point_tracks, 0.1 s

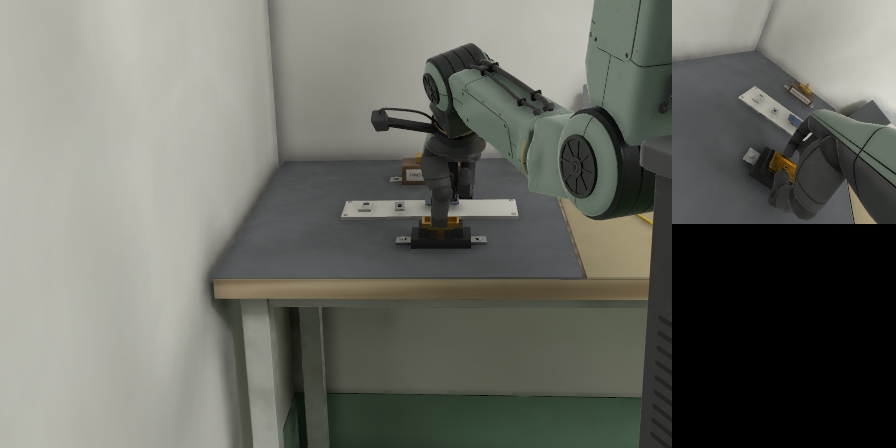R 146 -2 1362, 1 94 33, 11 -33 94, 13, tips 22 34 129, 23 77 131, 8 55 75, -14 52 67. Camera 1300, -5 -94 -33
0: (440.5, 139.3, 1.323)
1: (438.0, 225.4, 1.347)
2: (438.3, 217.8, 1.378)
3: (0.022, 0.034, 0.129)
4: (0.023, 0.077, 0.131)
5: (0.008, 0.055, 0.075)
6: (-0.014, 0.052, 0.067)

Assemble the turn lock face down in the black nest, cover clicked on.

0: (440.4, 138.6, 1.322)
1: (437.9, 224.9, 1.346)
2: (438.3, 217.0, 1.378)
3: (0.022, 0.033, 0.129)
4: (0.023, 0.078, 0.131)
6: (-0.014, 0.051, 0.068)
